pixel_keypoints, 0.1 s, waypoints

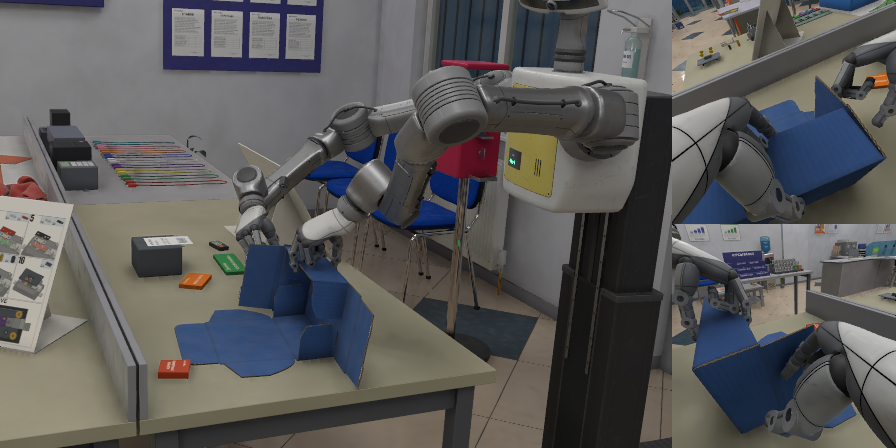R -137 85 1854, 49 86 -12, -40 10 -91, 27, tips 14 21 134, 16 80 135, 7 47 80, -11 44 71. L -46 88 1729, -8 82 57, 96 -9 26, 40, tips 12 -11 134, 16 -87 135, 7 -48 67, -11 -47 60. Base. Camera 667, 5 -97 -25

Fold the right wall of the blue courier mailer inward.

R410492485442557492436563491t500500500i500501500m500500500r500500500 L481490500488559499466562502t503475496i502518498m500501501r500500500 B500501500
